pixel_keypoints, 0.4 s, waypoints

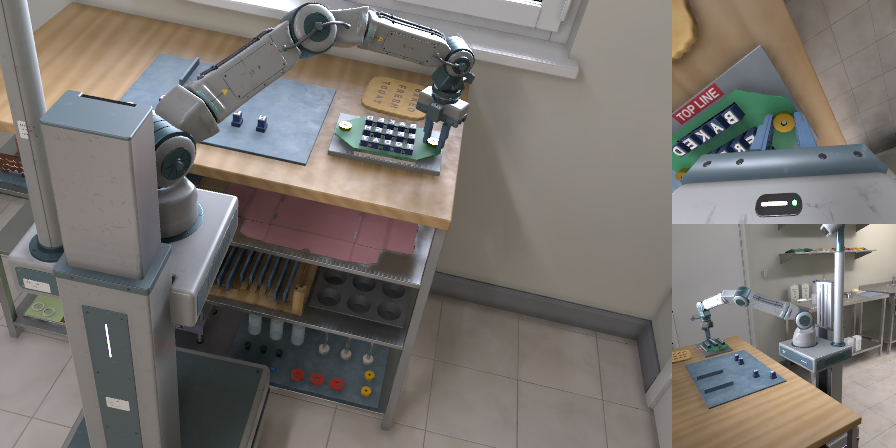R 235 -200 1693, -12 75 65, 79 47 -39, 28. Base. Camera 971, 11 -75 -65

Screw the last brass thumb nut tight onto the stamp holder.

R607310499586367501608383498 B500500500
